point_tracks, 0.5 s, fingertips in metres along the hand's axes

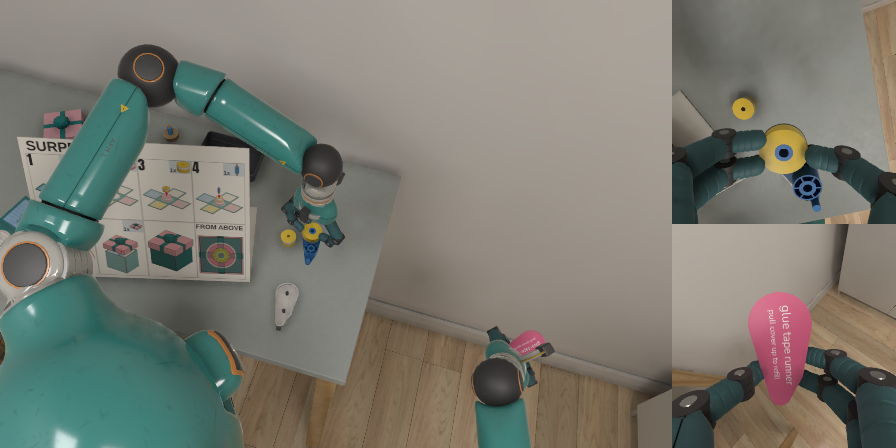R 328 244 1030, 39 4 92, 47 85 -24, 27, tips 0 -23 145, 12 24 146, -12 18 146. L -47 16 1119, -10 48 87, 79 57 -22, 30, tips 0 25 130, 12 -22 131, -12 -22 131. Base. Camera 1077, 8 -53 -85
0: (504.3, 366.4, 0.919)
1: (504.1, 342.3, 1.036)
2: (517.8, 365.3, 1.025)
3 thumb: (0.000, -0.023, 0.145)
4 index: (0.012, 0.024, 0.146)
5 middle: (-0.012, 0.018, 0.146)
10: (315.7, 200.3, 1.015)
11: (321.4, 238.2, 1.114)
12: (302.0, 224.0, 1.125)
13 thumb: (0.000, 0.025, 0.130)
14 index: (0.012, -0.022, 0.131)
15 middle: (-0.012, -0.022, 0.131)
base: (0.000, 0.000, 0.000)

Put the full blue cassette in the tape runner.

0: (504.3, 366.4, 0.920)
1: (506.2, 345.9, 1.034)
2: (515.7, 361.7, 1.026)
3 thumb: (0.000, 0.009, 0.130)
4 index: (0.012, -0.006, 0.132)
5 middle: (-0.012, -0.008, 0.133)
10: (290.9, 265.2, 1.000)
11: (297.1, 298.1, 1.097)
12: (283.5, 287.7, 1.107)
13 thumb: (0.000, 0.019, 0.127)
14 index: (0.012, -0.017, 0.129)
15 middle: (-0.012, -0.016, 0.128)
